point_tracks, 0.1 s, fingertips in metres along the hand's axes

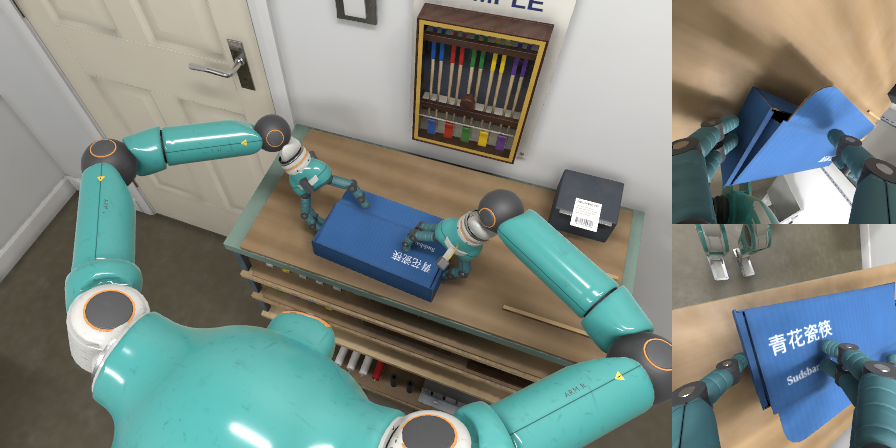R 186 70 1058, -35 39 85, -76 -65 -1, 79, tips 0 -48 145, 12 48 147, -12 48 147. L 11 -23 1136, 57 65 50, 82 -39 -42, 98, tips 0 58 146, 12 -57 147, -12 -59 146. Base. Camera 1855, -9 -55 -83
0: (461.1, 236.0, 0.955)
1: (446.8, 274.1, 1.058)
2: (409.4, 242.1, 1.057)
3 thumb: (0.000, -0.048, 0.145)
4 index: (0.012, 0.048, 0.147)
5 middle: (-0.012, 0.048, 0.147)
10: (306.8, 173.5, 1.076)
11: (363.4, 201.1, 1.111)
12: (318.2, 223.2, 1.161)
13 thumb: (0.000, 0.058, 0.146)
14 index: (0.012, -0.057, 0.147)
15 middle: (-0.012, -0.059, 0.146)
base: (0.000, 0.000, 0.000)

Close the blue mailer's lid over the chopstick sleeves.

0: (458.1, 234.5, 0.959)
1: (441.1, 271.2, 1.061)
2: (409.1, 243.4, 1.060)
3 thumb: (0.000, -0.039, 0.145)
5 middle: (-0.012, 0.045, 0.147)
10: (303.0, 175.2, 1.079)
11: (359.2, 197.5, 1.119)
12: (322.0, 223.7, 1.156)
15 middle: (-0.012, -0.042, 0.147)
